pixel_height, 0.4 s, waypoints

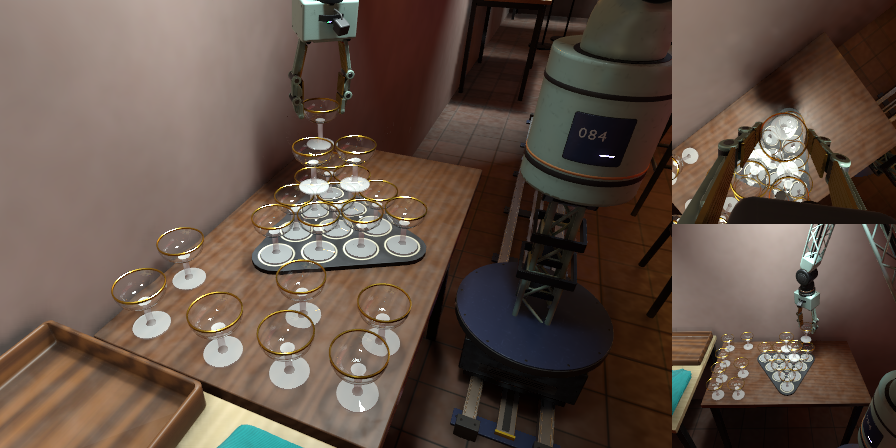R -37 387 1049, -6 99 12, 93 1 36, 87. Base. Camera 647, 0 57 82, 100 0 0

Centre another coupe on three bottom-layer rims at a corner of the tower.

R329113247499509498490 B500500500
